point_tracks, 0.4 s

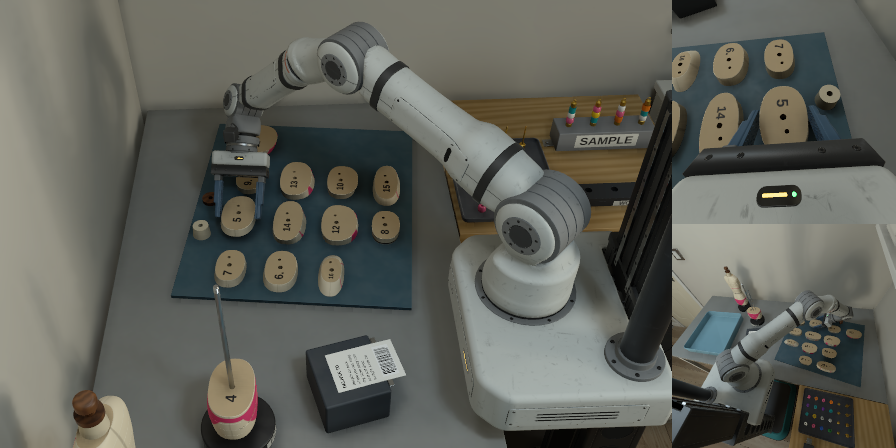R -197 -23 1621, -5 100 -5, -100 -5 5, 69. Base. Camera 1153, 0 -72 -70
0: (240.5, 152.2, 1.627)
1: (259.2, 212.3, 1.619)
2: (215.4, 210.4, 1.624)
base: (0.000, 0.000, 0.000)

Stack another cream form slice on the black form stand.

0: (239.1, 134.4, 1.530)
1: (252.9, 199.5, 1.519)
2: (208.7, 194.2, 1.529)
